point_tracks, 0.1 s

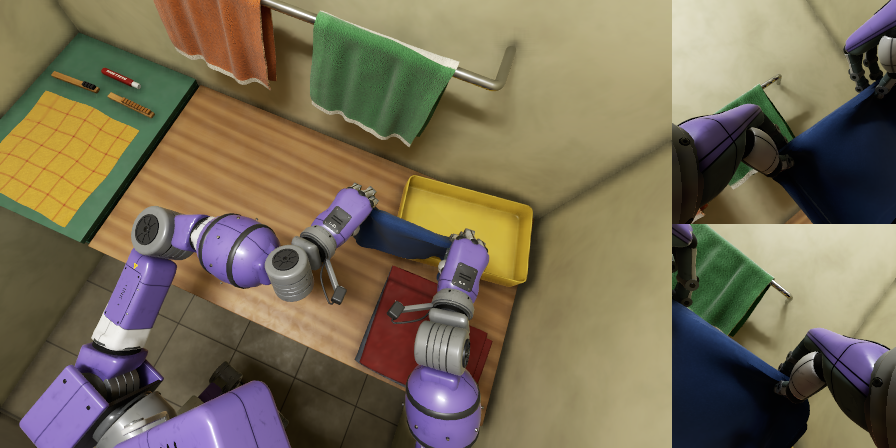R 228 38 695, 22 -26 94, 37 -87 -33, 4, tips 14 35 124, 22 52 126, 7 55 127, -13 48 122. L 60 -33 709, 34 -20 92, -52 78 36, 3, tips 16 -38 124, 20 -57 126, 8 -55 126, -13 -50 122. Base. Camera 987, 5 -33 -94
0: (460.0, 265.8, 0.582)
1: (450.6, 247.8, 0.699)
2: (456.5, 237.2, 0.691)
3: (0.014, 0.035, 0.124)
4: (0.022, 0.052, 0.126)
5: (0.007, 0.055, 0.127)
6: (-0.013, 0.048, 0.122)
10: (346.6, 217.4, 0.598)
11: (362.4, 210.9, 0.713)
12: (368.9, 201.4, 0.704)
13: (0.016, -0.038, 0.124)
14: (0.020, -0.057, 0.126)
15: (0.008, -0.055, 0.126)
16: (-0.013, -0.050, 0.122)
base: (0.000, 0.000, 0.000)

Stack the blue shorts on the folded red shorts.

0: (477.0, 273.6, 0.581)
1: (465.8, 252.3, 0.696)
2: (471.0, 243.5, 0.689)
3: (0.020, 0.074, 0.104)
4: (0.018, 0.027, 0.113)
5: (0.005, 0.039, 0.119)
6: (-0.012, 0.048, 0.121)
10: (361.9, 224.5, 0.596)
11: (377.0, 215.2, 0.709)
12: (382.7, 207.2, 0.702)
13: (0.020, -0.075, 0.103)
14: (0.020, -0.033, 0.114)
15: (0.005, -0.041, 0.119)
16: (-0.012, -0.049, 0.122)
